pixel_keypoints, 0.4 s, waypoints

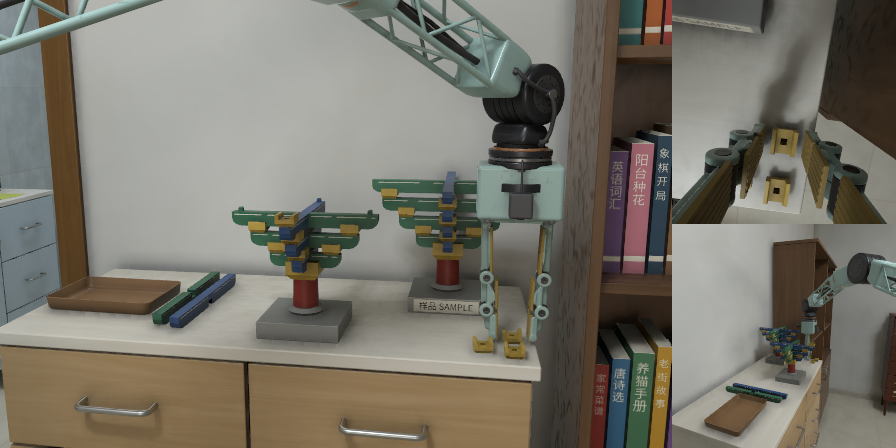R 267 148 1039, 1 98 20, 98 3 -18, 44. Camera 378, -1 -98 -19

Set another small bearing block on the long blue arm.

R678534501653647501696651501
